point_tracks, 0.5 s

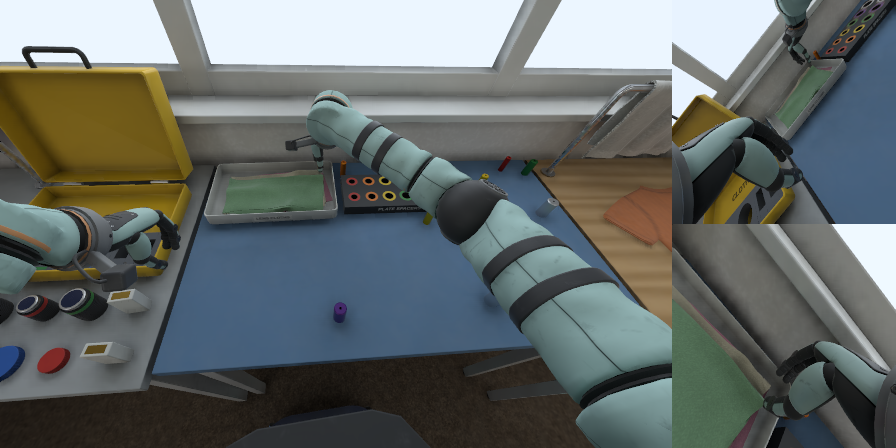R -44 -159 655, -3 61 79, -16 -79 60, 30, tips 13 18 104, 18 60 105, 3 60 105. L -260 45 387, -3 61 79, -4 79 -61, 20, tips 13 -23 105, 18 -55 105, 3 -56 105. Base. Head -8 38. Camera 492, 4 -61 -79
0: (316.7, 118.2, 0.560)
1: (319.1, 167.9, 0.640)
2: (316.7, 155.6, 0.669)
3: (0.013, 0.018, 0.104)
4: (0.018, 0.060, 0.105)
5: (0.003, 0.060, 0.105)
10: (113.3, 198.7, 0.292)
11: (159.2, 263.9, 0.375)
12: (170.9, 241.3, 0.399)
13: (0.013, -0.023, 0.105)
14: (0.018, -0.055, 0.105)
15: (0.003, -0.056, 0.105)
base: (0.000, 0.000, 0.000)
head: (-0.141, 0.663)

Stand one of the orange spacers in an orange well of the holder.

0: (343.7, 111.5, 0.570)
1: (342.2, 161.3, 0.650)
2: (339.4, 149.4, 0.680)
5: (0.004, 0.060, 0.105)
10: (113.6, 198.7, 0.292)
11: (159.3, 263.9, 0.375)
12: (171.1, 241.2, 0.400)
13: (0.013, -0.022, 0.104)
15: (0.004, -0.056, 0.105)
head: (-0.143, 0.664)
